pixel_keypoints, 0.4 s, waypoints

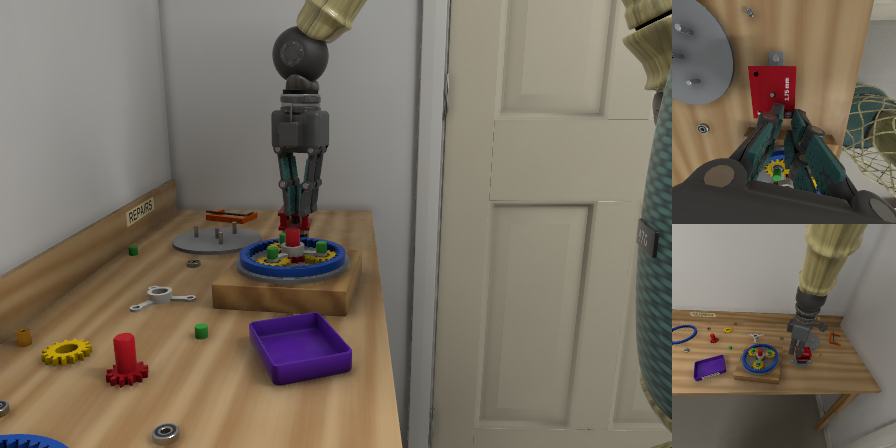R -58 -34 934, -1 98 20, 94 8 -33, 13. Camera 295, 0 -97 -25

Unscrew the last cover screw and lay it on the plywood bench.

R461356506457462522460468500
